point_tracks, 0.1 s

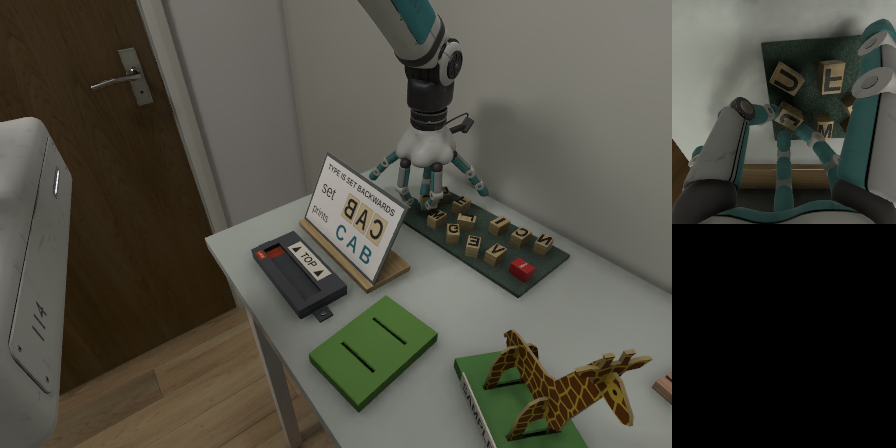R 165 -52 777, 7 79 61, -36 59 -72, 27, tips 0 -22 146, 107 -35 134, 13 19 147, -12 16 146, -107 -35 134. Base. Camera 482, -7 -79 -61
0: (425.7, 138.5, 0.703)
1: (423.8, 189.2, 0.794)
2: (418.6, 202.7, 0.760)
3: (0.000, -0.022, 0.146)
4: (0.107, -0.035, 0.134)
5: (0.013, 0.019, 0.147)
6: (-0.012, 0.016, 0.146)
7: (-0.107, -0.035, 0.134)
base: (0.000, 0.000, 0.000)

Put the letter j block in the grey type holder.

0: (425.8, 131.6, 0.696)
1: (423.1, 185.7, 0.781)
2: (419.6, 194.7, 0.758)
3: (0.000, -0.019, 0.145)
4: (0.101, -0.033, 0.138)
5: (0.011, 0.015, 0.145)
6: (-0.011, 0.015, 0.146)
7: (-0.101, -0.033, 0.138)
